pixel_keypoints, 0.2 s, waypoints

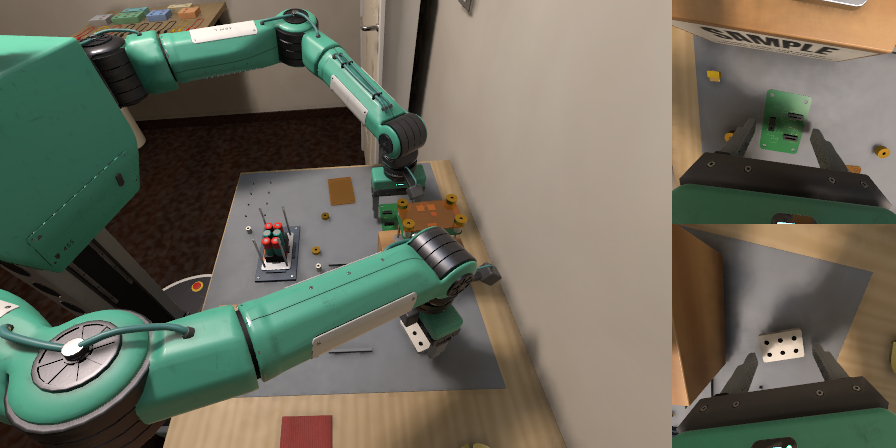R 149 186 568, 8 66 75, 38 67 -63, 80. L 141 -31 765, 7 66 75, -100 7 4, 80. Base. Camera 592, -7 -66 -75

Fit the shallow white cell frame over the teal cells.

R592605517568620514599692515 L561421500 B500500500
